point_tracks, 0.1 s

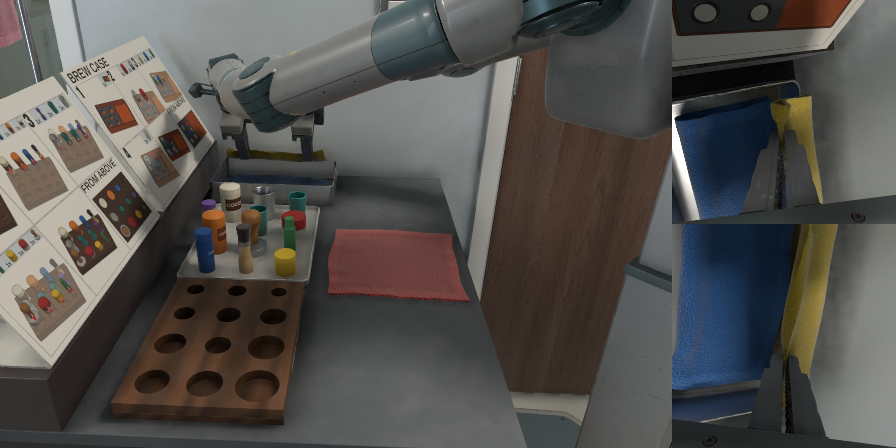R -71 -174 1394, 1 56 83, 6 -83 56, 5. L -230 -179 1400, 1 55 83, 5 -83 55, 5. Base. Camera 571, 1 -89 -46
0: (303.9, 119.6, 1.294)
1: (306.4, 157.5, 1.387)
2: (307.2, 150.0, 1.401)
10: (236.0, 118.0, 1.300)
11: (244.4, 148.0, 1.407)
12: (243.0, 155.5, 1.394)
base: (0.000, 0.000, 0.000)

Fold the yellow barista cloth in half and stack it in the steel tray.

0: (303.4, 125.9, 1.288)
1: (305.8, 164.6, 1.378)
2: (306.6, 157.8, 1.391)
10: (235.2, 124.1, 1.295)
11: (243.4, 155.8, 1.399)
12: (242.1, 162.3, 1.386)
